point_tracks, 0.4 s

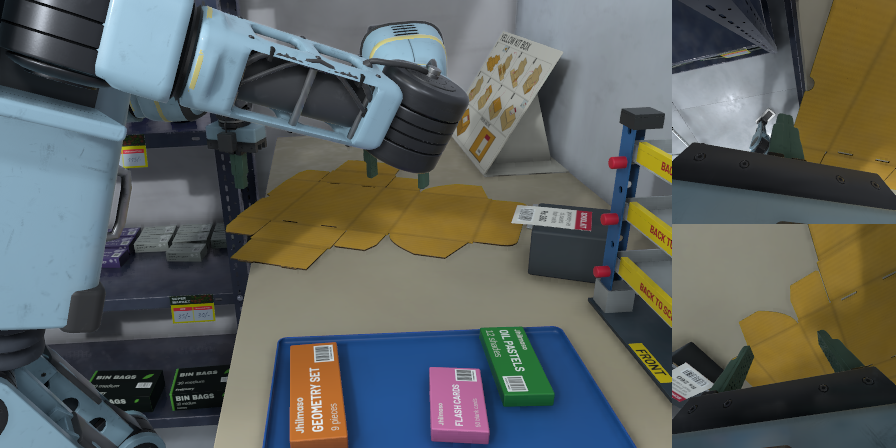R 102 -82 1004, 8 89 45, -79 -22 57, 90. L -195 -86 1239, 4 91 41, 93 12 -35, 0. Base. Camera 454, -5 -92 -40
0: (393.4, 103.4, 0.950)
1: (425.1, 179.6, 0.973)
2: (369.0, 168.4, 1.036)
10: (234.0, 123.9, 1.190)
11: (244.3, 181.5, 1.236)
12: (235.9, 180.5, 1.243)
base: (0.000, 0.000, 0.000)

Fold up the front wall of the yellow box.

0: (372.9, 120.1, 1.036)
1: (405.3, 187.0, 1.069)
2: (350.3, 179.2, 1.119)
10: (233.9, 123.8, 1.190)
11: (244.3, 181.4, 1.236)
12: (235.9, 180.4, 1.243)
